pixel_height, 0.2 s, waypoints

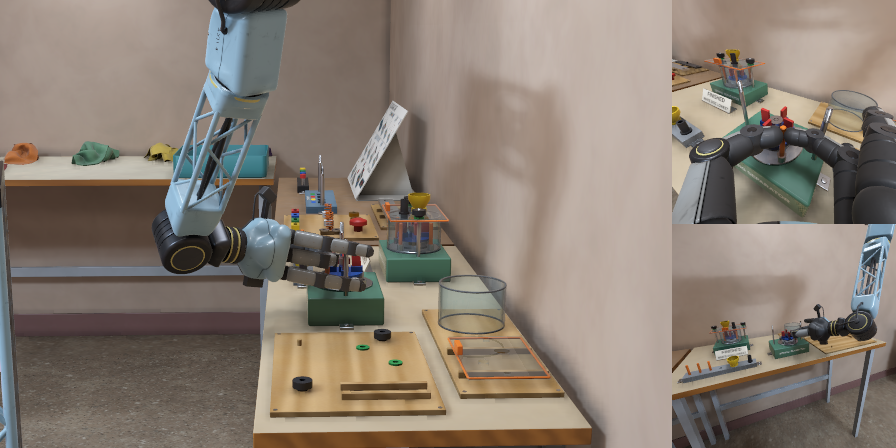R -13 382 1602, 82 22 52, 54 1 -84, 0, tips 0 -13 158, 30 108 170, 0 10 160, -30 94 176. Camera 484, 0 20 98, 100 0 0

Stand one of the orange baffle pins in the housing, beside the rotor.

R326256100500500500501t500509494i500497502m500485491r500499501
